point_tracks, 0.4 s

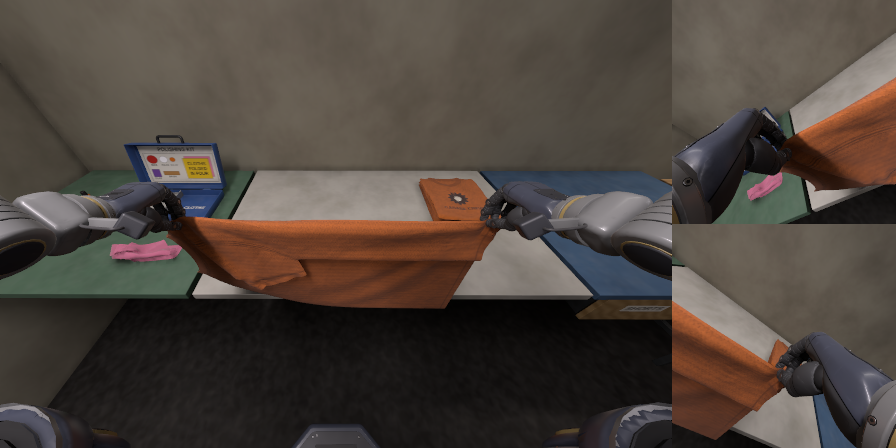R 306 -2 441, 0 43 90, 0 -90 43, 0, tips 16 48 121, 22 59 126, 4 55 125, -13 50 122, -28 52 109. L -312 -1 441, 0 44 90, 1 90 -44, 1, tips 14 -44 122, 17 -60 125, 3 -59 126, -13 -54 122, -27 -54 109. Base. Head 0 42. Camera 1450, 0 -74 -67
0: (540.7, 186.5, 0.333)
1: (491.9, 226.4, 0.437)
2: (488.8, 217.3, 0.446)
3: (0.016, 0.048, 0.121)
4: (0.022, 0.059, 0.126)
5: (0.004, 0.055, 0.125)
6: (-0.013, 0.050, 0.122)
7: (-0.028, 0.052, 0.109)
10: (125.2, 186.7, 0.333)
11: (175.0, 227.0, 0.436)
12: (178.1, 217.7, 0.445)
13: (0.014, -0.044, 0.122)
14: (0.017, -0.060, 0.125)
15: (0.003, -0.059, 0.126)
16: (-0.013, -0.054, 0.122)
17: (-0.027, -0.054, 0.109)
base: (0.000, 0.000, 0.000)
head: (-0.001, 0.734)

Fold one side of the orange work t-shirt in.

0: (559.8, 169.6, 0.305)
1: (502.0, 214.8, 0.411)
2: (498.8, 205.2, 0.419)
3: (0.021, 0.078, 0.102)
4: (0.020, 0.034, 0.114)
5: (0.005, 0.044, 0.119)
10: (105.7, 169.4, 0.304)
11: (164.7, 215.1, 0.409)
12: (167.9, 205.5, 0.418)
13: (0.021, -0.077, 0.102)
14: (0.020, -0.036, 0.114)
15: (0.004, -0.046, 0.119)
16: (-0.013, -0.052, 0.122)
